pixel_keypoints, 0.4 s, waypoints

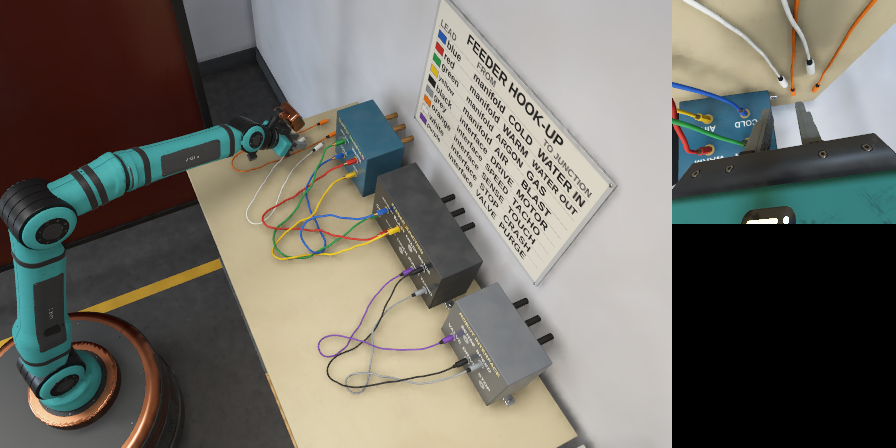R -113 -252 1642, 59 -5 81, -61 -68 41, 31. Camera 1352, 3 -53 -85

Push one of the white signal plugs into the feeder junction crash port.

R435372502467385503457370503
